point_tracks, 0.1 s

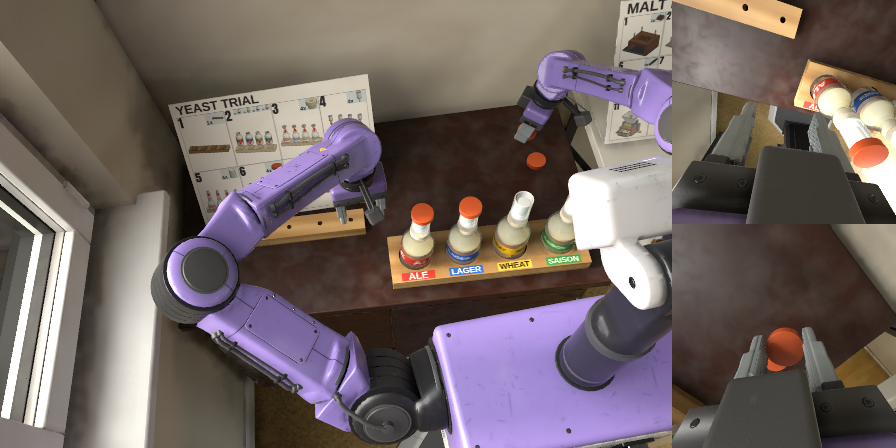R 430 -216 1331, -4 38 92, 50 -79 35, 40. L 47 -24 1100, 11 46 88, 98 -19 -2, 60. Base. Camera 1193, -11 -46 -88
0: (544.7, 96.7, 1.220)
1: (520.0, 137.3, 1.320)
2: (530.3, 117.7, 1.341)
10: (355.3, 176.3, 0.995)
11: (381.4, 206.3, 1.100)
12: (339.4, 214.5, 1.101)
base: (0.000, 0.000, 0.000)

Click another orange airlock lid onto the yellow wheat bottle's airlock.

0: (546.8, 100.9, 1.166)
1: (523.7, 144.1, 1.264)
2: (527.1, 125.4, 1.285)
10: (355.2, 176.5, 0.994)
11: (381.3, 206.4, 1.099)
12: (339.3, 214.7, 1.101)
